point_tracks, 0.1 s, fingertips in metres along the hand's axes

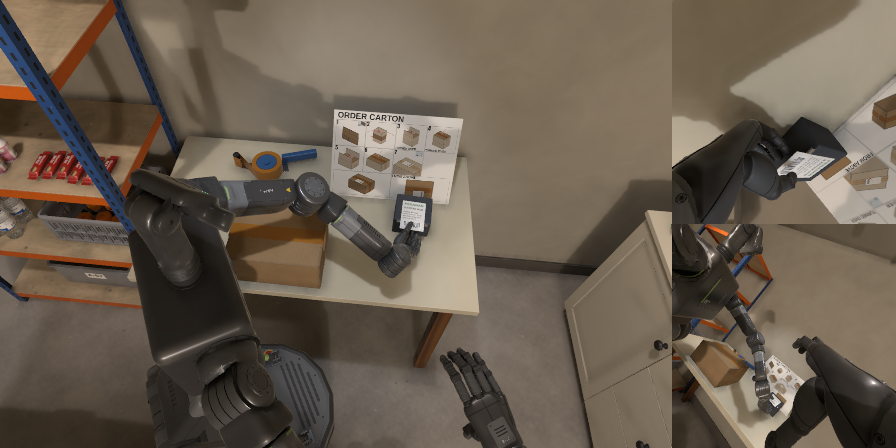R 223 322 842, -29 -12 95, -29 -93 -21, 96, tips 15 -36 106, 21 130 107, 4 130 108, -13 131 104, -31 125 83. L 233 16 1417, 44 -73 52, 0 -58 -82, 26, tips 15 -26 124, 21 -67 125, 4 -67 125, -13 -67 122, -28 -70 110. Base. Camera 2047, 0 -57 -82
0: (491.8, 428.0, 0.728)
1: (459.6, 418.3, 0.854)
2: (445.3, 366.0, 0.830)
3 thumb: (0.015, -0.036, 0.106)
4 index: (0.021, 0.130, 0.107)
5 middle: (0.004, 0.130, 0.108)
6 ring: (-0.013, 0.131, 0.104)
7 little: (-0.031, 0.125, 0.083)
10: (394.1, 257.2, 1.355)
11: (409.0, 224.1, 1.399)
12: (407.0, 232.1, 1.436)
13 thumb: (0.015, -0.026, 0.124)
14 index: (0.021, -0.067, 0.125)
15 middle: (0.004, -0.067, 0.125)
16 ring: (-0.013, -0.067, 0.122)
17 little: (-0.028, -0.070, 0.110)
base: (0.000, 0.000, 0.000)

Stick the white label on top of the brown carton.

0: (491.7, 428.0, 0.728)
1: (459.6, 418.2, 0.854)
2: (445.2, 365.9, 0.830)
3 thumb: (0.016, -0.036, 0.106)
4 index: (0.022, 0.130, 0.107)
5 middle: (0.004, 0.130, 0.107)
10: (394.1, 257.3, 1.355)
11: (408.8, 224.9, 1.402)
12: (407.2, 231.5, 1.433)
13 thumb: (0.015, -0.031, 0.124)
14 index: (0.021, -0.065, 0.125)
15 middle: (0.004, -0.063, 0.125)
16 ring: (-0.013, -0.063, 0.121)
17 little: (-0.028, -0.064, 0.110)
